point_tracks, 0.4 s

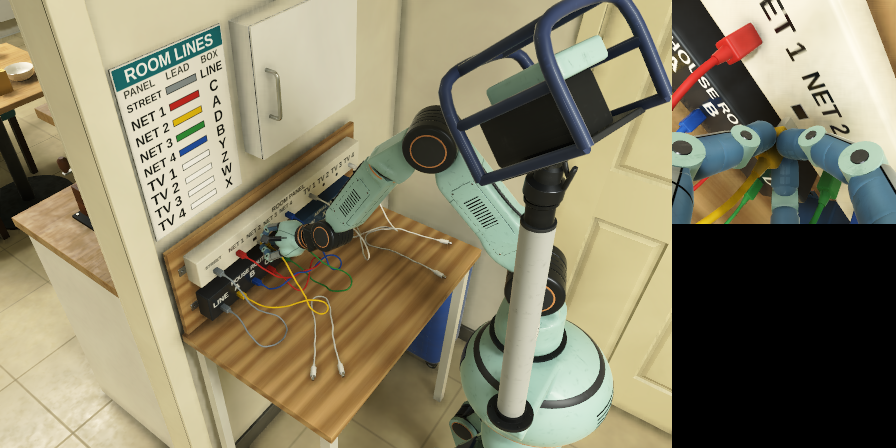R -181 47 1478, -69 10 72, 29 -87 41, 6, tips 0 -14 145, 3 2 145, -13 8 145. Base. Camera 1200, -1 -76 -64
0: (294.7, 237.0, 1.392)
1: (263.5, 245.4, 1.473)
2: (267.0, 236.6, 1.484)
3: (0.000, -0.014, 0.145)
4: (0.003, 0.002, 0.145)
5: (-0.013, 0.008, 0.145)
base: (0.000, 0.000, 0.000)

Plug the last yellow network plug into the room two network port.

0: (292.8, 234.9, 1.393)
1: (262.3, 243.0, 1.475)
2: (265.0, 236.3, 1.484)
3: (0.000, -0.007, 0.142)
4: (0.001, 0.001, 0.144)
5: (-0.005, 0.000, 0.140)
